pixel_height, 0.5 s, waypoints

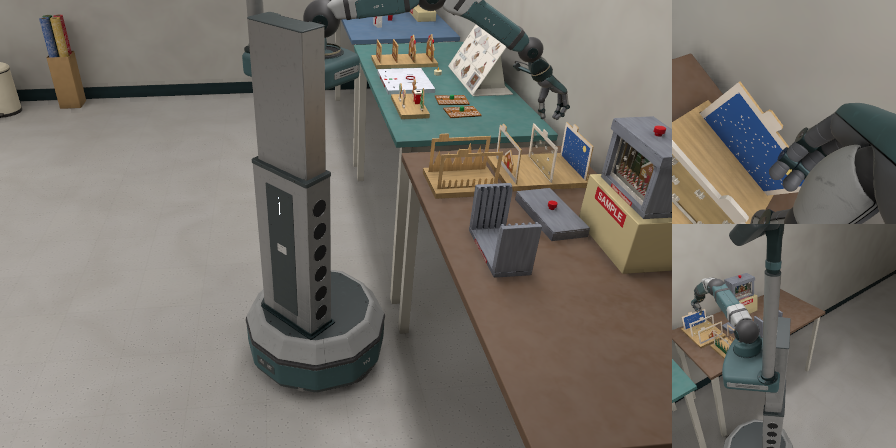R 704 757 1832, -4 98 -18, 98 7 17, 29, tips 15 25 124, 21 68 125, 4 69 125. Base. Camera 974, 0 54 84, 100 0 0

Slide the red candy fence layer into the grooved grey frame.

R548117206500499500501t500500500i500500500m500500500
